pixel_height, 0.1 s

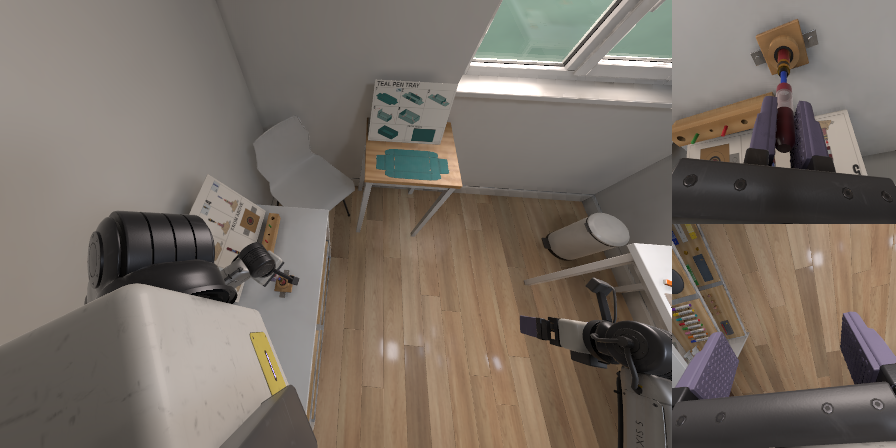R 482 558 -3, 1 98 17, 99 2 -16, 94. L -217 773 169, 0 100 0, -57 0 -82, 16. Base. Head 60 65. Camera 955, 0 91 42, 100 0 0

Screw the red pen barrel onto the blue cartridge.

R549328397 L273273172500500500494 B500500500
